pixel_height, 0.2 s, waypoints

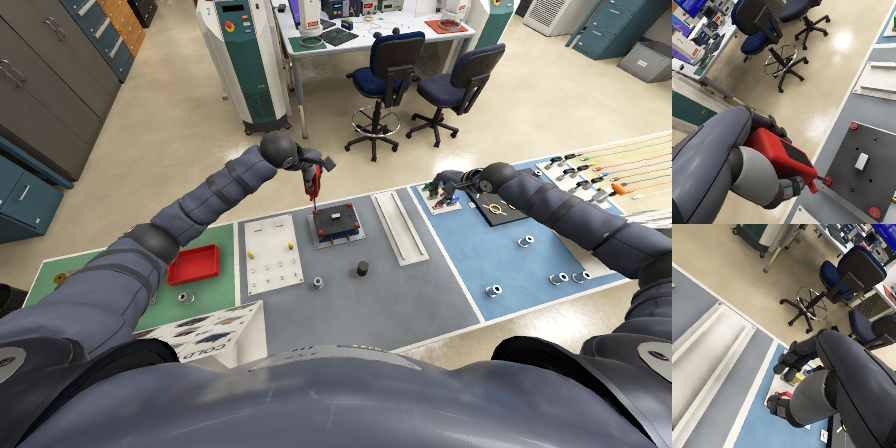R 334 583 460, 0 100 0, -25 0 97, 25, tips 15 27 125, 24 67 126, 6 66 125, -10 40 66, -22 39 60. L -66 503 460, 1 100 1, -32 1 -95, 36, tips 16 -21 124, 21 -72 125, 4 -71 126, -12 -69 120, -28 -67 109. Base. Head 0 59. Camera 736, 0 85 52, 100 0 0

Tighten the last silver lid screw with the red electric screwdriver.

R436196152500500500501t500500500m500500500r500500500l500500500 L313181225499502500484t500469490i500518495m500506498r500505498l500500500 B500500500
